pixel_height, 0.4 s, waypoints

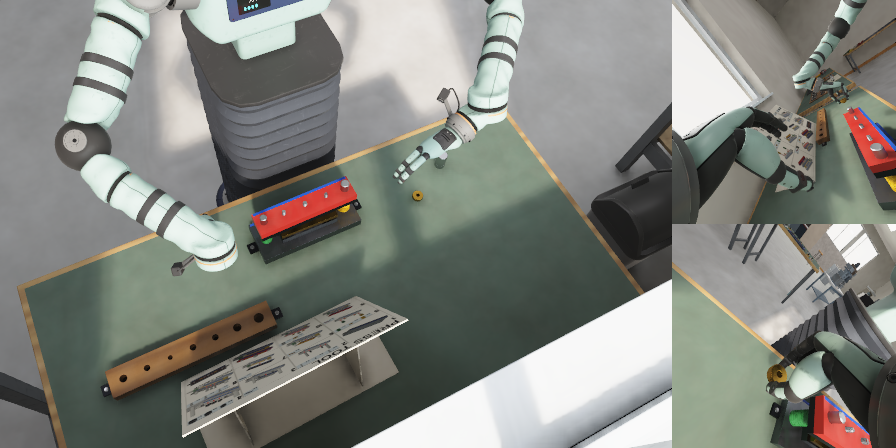R -224 1106 502, 0 100 -1, -34 0 94, 12, tips 12 22 104, 12 55 105, 5 37 53. L 190 976 613, -47 85 -23, 55 49 68, 69, tips 13 2 105, 20 -80 105, 5 -81 105. Base. Camera 1229, 4 89 45, 100 -4 0

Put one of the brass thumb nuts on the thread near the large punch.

R239224146501424500488t503517495i503484495m500500500 L408169253500500500501t500501500i500499500m500500500 B500500500
